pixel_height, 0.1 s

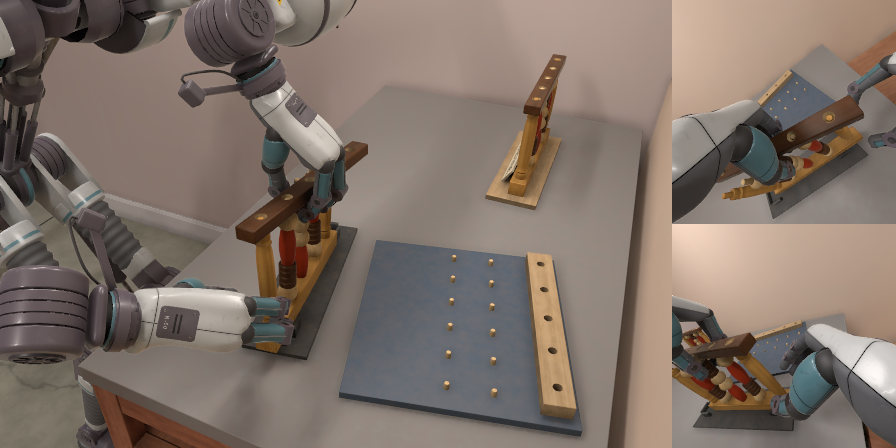R -108 508 553, 31 58 76, 93 0 -37, 48, tips 22 23 153, 30 92 155, 6 92 154. L -54 443 693, -13 97 18, -94 -18 30, 17, tips 22 -37 155, 34 -73 154, 9 -76 155. Base. Camera 627, 0 57 82, 100 0 0

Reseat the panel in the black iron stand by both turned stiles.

R252302120500500500498t500502500i500498500m500498500 L297201184500500500485t499493499i500501500m501503499
